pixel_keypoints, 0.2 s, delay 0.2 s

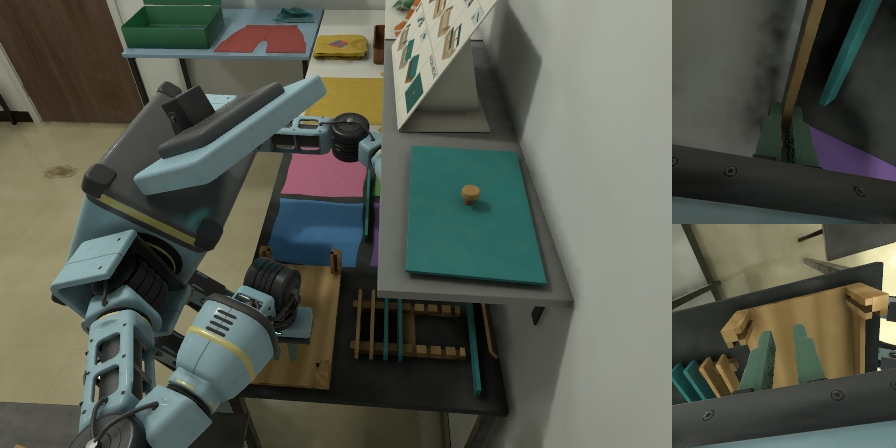R -97 245 870, 2 72 69, -100 -5 8, 20. L 343 100 1108, 59 61 53, -80 37 46, 7. Base. Camera 910, -3 -72 -70

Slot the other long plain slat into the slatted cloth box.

R442636500 L619510491638557490645553493 B500500500
